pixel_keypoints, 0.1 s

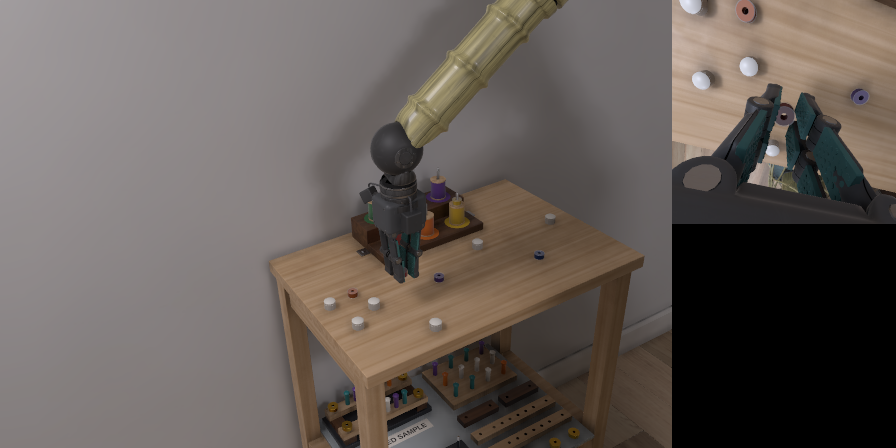R 119 76 1225, 8 86 50, 88 -30 37, 17. Base. Camera 776, -8 -86 -50

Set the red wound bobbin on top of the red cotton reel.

R559443530554532530568524528 B500500500
